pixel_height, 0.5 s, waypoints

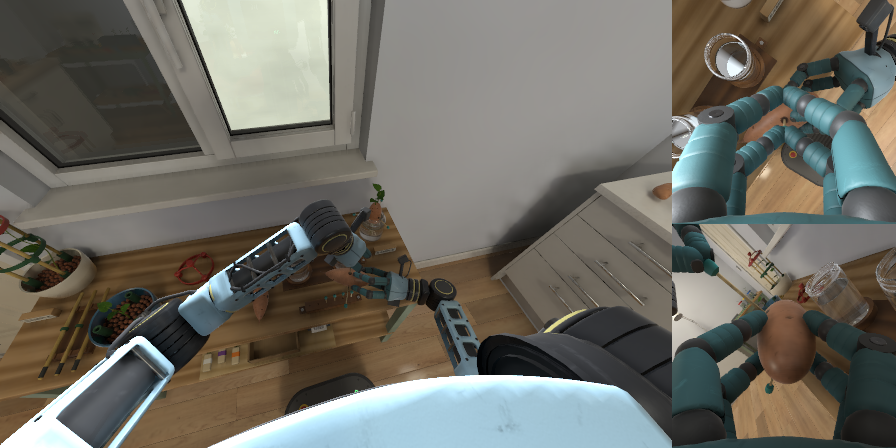R 60 586 272, -98 2 22, 17 71 68, 25, tips 19 -20 130, 19 22 131, -19 23 130, -19 -19 130. L 46 488 288, 29 91 29, 74 -2 -67, 0, tips 18 5 132, 19 -7 132, -19 -4 130, -19 6 130. Base. Camera 766, 0 78 62, 100 0 0

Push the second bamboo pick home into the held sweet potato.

R356277183500500501484t499523490i503460476m503460476r503536478 L353255276500500500500t500497498i500505497m500498499r500501499
